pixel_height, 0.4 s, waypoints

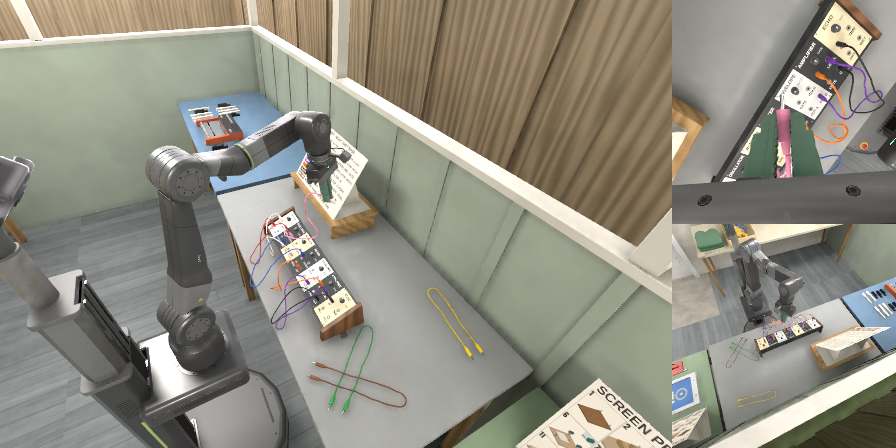R -11 599 830, 18 98 -8, -42 0 -91, 10. Base. Camera 1012, 2 65 76, 100 -2 0

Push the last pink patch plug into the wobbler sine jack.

R282181449509468530490 B500500500
